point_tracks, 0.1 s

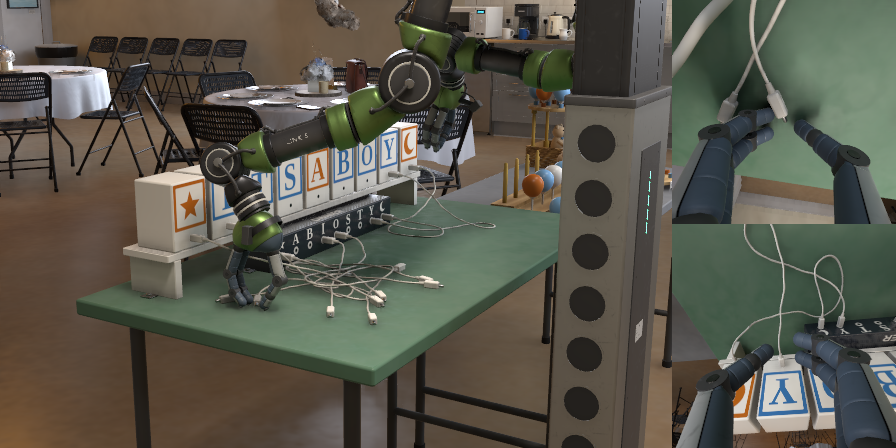R 232 -188 2185, -21 91 36, -53 20 -82, 22, tips 0 -20 146, 12 19 146, -12 19 147. L -140 129 1629, -6 98 18, 89 13 -43, 21, tips 0 20 146, 12 -19 147, -12 -18 146. Base. Camera 1328, -1 -97 -24
0: (448.8, 92.1, 2.143)
1: (439.4, 140.7, 2.203)
2: (431.4, 143.0, 2.168)
3: (0.000, -0.020, 0.146)
4: (0.012, 0.019, 0.146)
5: (-0.012, 0.019, 0.147)
10: (257.2, 229.5, 1.607)
11: (264.1, 299.7, 1.620)
12: (243.8, 295.7, 1.638)
13: (0.000, 0.020, 0.146)
14: (0.012, -0.019, 0.147)
15: (-0.012, -0.018, 0.146)
base: (0.000, 0.000, 0.000)

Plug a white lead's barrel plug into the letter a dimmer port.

0: (448.7, 92.0, 2.142)
1: (439.3, 140.6, 2.202)
2: (431.4, 142.9, 2.168)
10: (258.9, 230.1, 1.609)
11: (266.1, 300.4, 1.622)
12: (245.0, 296.1, 1.641)
13: (0.000, 0.021, 0.147)
15: (-0.012, -0.019, 0.147)
